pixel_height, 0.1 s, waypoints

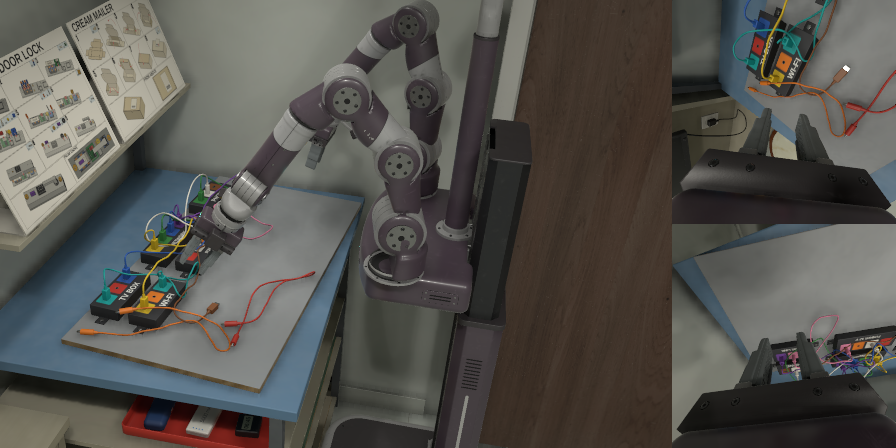R -10 866 1798, -24 97 7, -27 0 -96, 36. L -250 881 1305, -54 84 2, 84 54 0, 36. Base. Camera 1074, 3 51 86, 100 -6 0

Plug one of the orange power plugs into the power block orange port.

R312159208 L187261193507483502500 B500500500
